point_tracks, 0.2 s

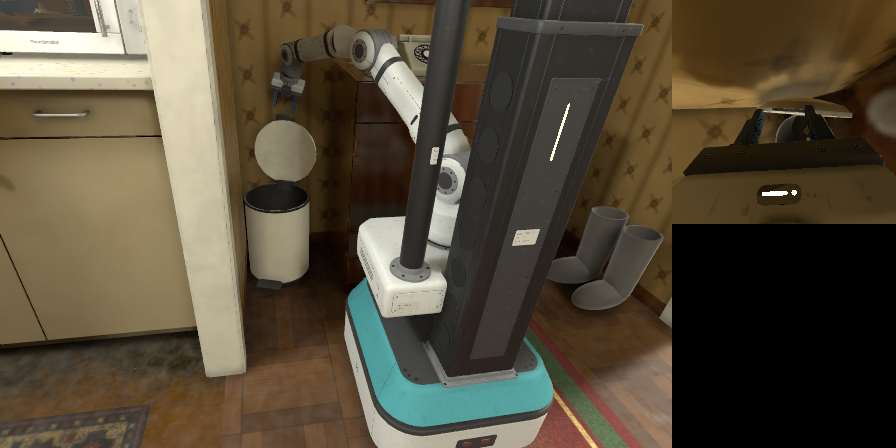R -194 -439 1477, -25 54 80, 96 25 13, 59. Camera 1010, 4 -87 -50
0: (288.1, 78.5, 1.381)
1: (272.7, 102.2, 1.472)
2: (293.4, 108.3, 1.483)

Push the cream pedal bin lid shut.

0: (290.6, 78.7, 1.404)
1: (280.5, 103.4, 1.498)
2: (290.5, 106.4, 1.504)
